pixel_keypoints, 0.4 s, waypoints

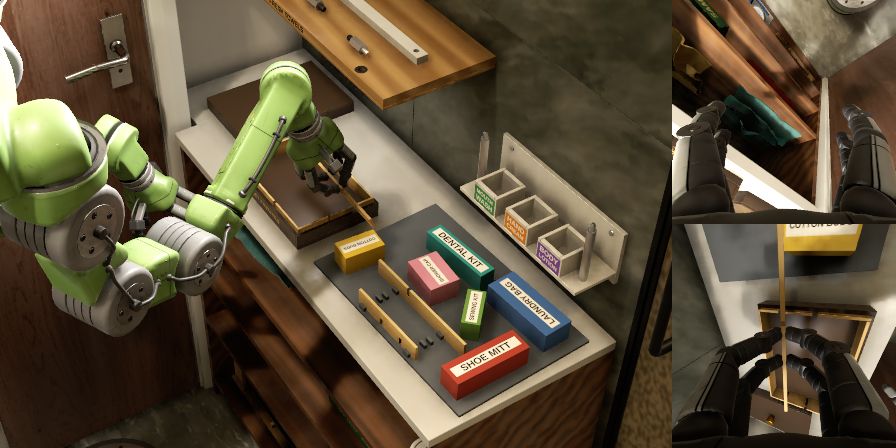R -5 -79 1940, 29 51 81, -79 60 -9, 0, tips 18 -8 146, 18 8 146, -18 8 146, -18 -7 146. L -287 5 2041, 33 55 77, -93 5 36, 126, tips 18 74 147, 18 -74 147, -18 -74 147, -18 74 147. Base. Camera 2152, -1 -74 -68

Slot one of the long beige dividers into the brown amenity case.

R463329535486390532475402530t500517492i500475485m500476487r500524487 L313446500 B500500500
